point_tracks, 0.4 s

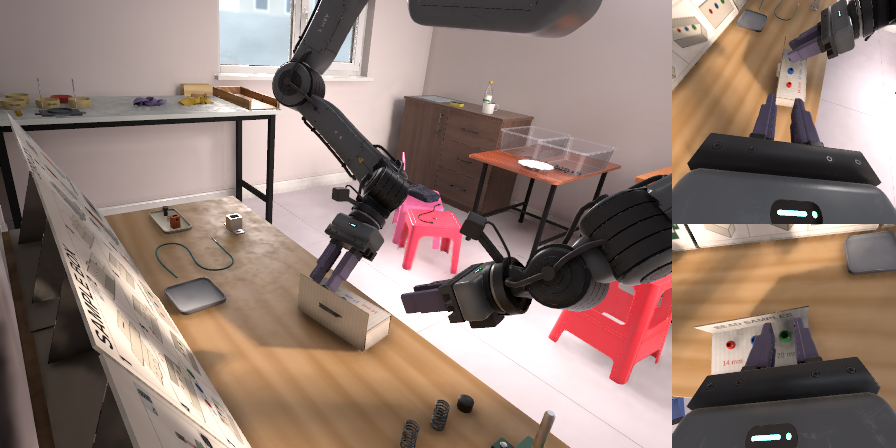R -19 100 791, -56 80 -23, -73 -34 60, 29. L 119 109 636, -66 23 71, 67 -24 70, 24. Base. Camera 1285, 9 -91 -41
0: (360.3, 225.4, 0.818)
1: (334.2, 284.0, 0.776)
2: (315.0, 273.0, 0.805)
10: (492.6, 287.1, 0.550)
11: (424.7, 292.2, 0.651)
12: (408.5, 303.0, 0.620)
base: (0.000, 0.000, 0.000)

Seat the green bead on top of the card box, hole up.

0: (342.1, 193.6, 0.831)
1: (321.4, 252.8, 0.795)
2: (301.5, 243.7, 0.820)
10: (492.5, 287.0, 0.550)
11: (424.6, 292.2, 0.651)
12: (408.4, 303.0, 0.620)
